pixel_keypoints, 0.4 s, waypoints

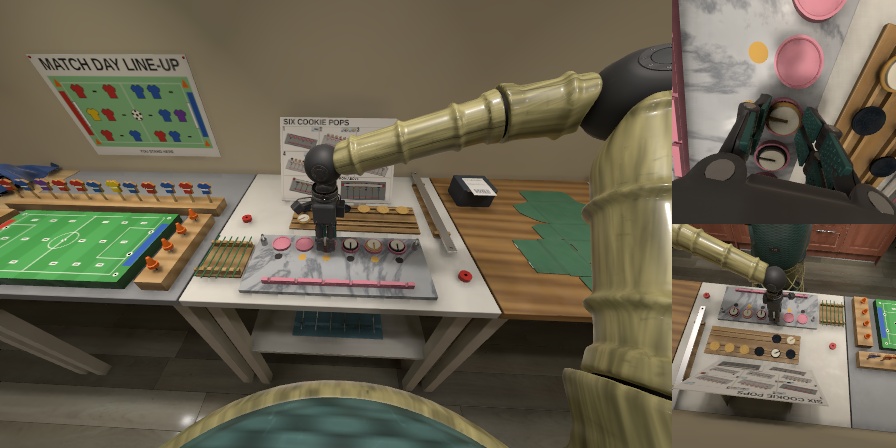R -27 43 647, 0 75 66, 8 -66 75, 42. Camera 503, 0 -76 -66

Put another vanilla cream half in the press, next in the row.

R489472503489536494491507511
